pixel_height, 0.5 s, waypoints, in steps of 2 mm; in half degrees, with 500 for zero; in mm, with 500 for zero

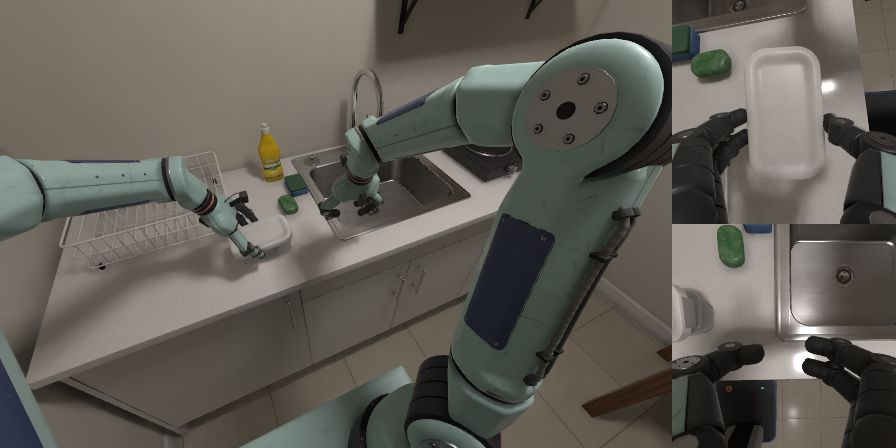R 32 543 580, -12 94 32, 94 0 34, 46, tips 0 -35 158, 15 34 160, -15 34 161. L -230 588 530, 35 90 27, 41 12 -90, 92, tips 0 60 176, 15 -55 178, -15 -55 178. Camera 1583, 0 71 70, 100 0 0

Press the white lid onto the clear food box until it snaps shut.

R346211520500500500501t500500500i500500500m500500500 L257235496499500504485t500483499i500515499m500515499
